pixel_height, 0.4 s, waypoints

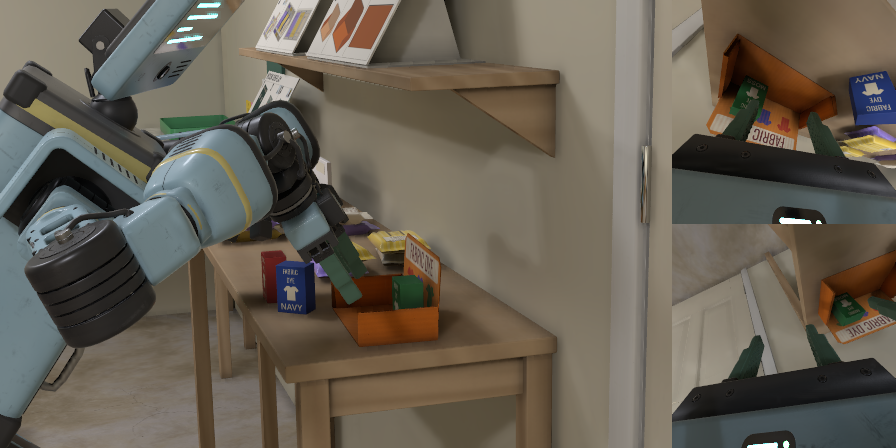R 0 332 1310, 47 84 27, -18 -21 96, 60. L -1 363 1528, 46 85 25, -51 3 86, 68. Base. Camera 461, -1 20 98, 100 3 0

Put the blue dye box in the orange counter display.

R344279129500500500500 L300250106494450508500 B500500500
